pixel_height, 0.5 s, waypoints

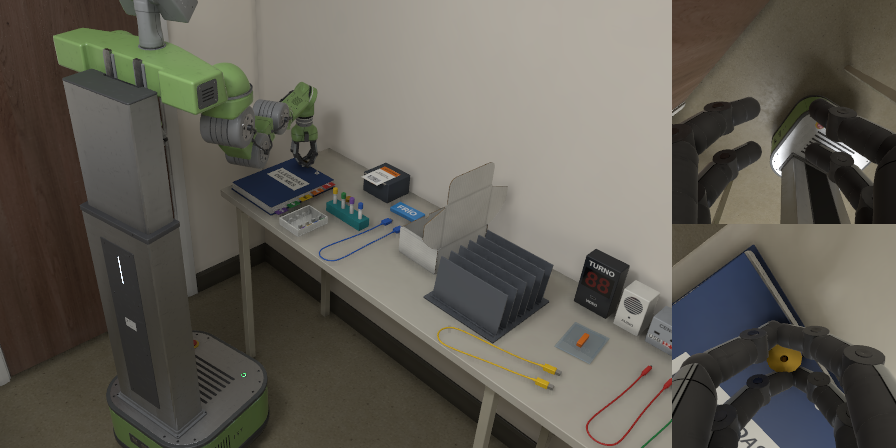R -86 1148 2143, 0 100 0, 98 0 21, 0, tips 19 -7 148, 18 1 143, -18 8 148, -18 0 144. L -636 1129 2159, 0 100 0, 100 0 -7, 33, tips 18 25 147, 18 -25 147, -18 -25 147, -18 25 147. Base. Camera 1198, 1 55 83, 100 -2 0

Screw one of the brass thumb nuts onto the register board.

R303160050500613500501t500528482i500471481m500460471r500531478 L150151069500500500501i500499500m500499500r500501500 B500500500
